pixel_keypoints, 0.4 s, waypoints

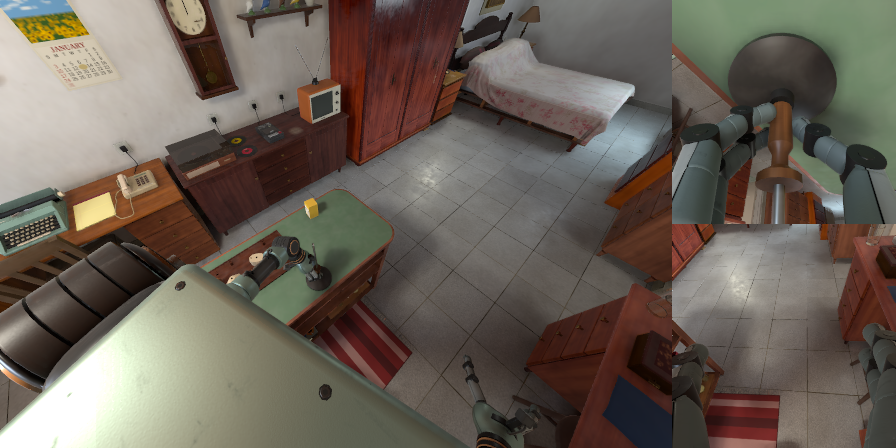R 385 386 533, 59 -20 78, 73 55 -41, 126, tips 0 -75 146, 12 74 147, -12 74 147. L -77 197 924, 38 52 76, -16 -78 61, 11, tips 0 14 146, 12 -14 147, -12 -13 146. Base. Head 30 52. Camera 907, -1 -62 -78

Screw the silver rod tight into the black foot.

R658810500 L466554495479563503482577496t500504500i500496500m500496500 B500500500
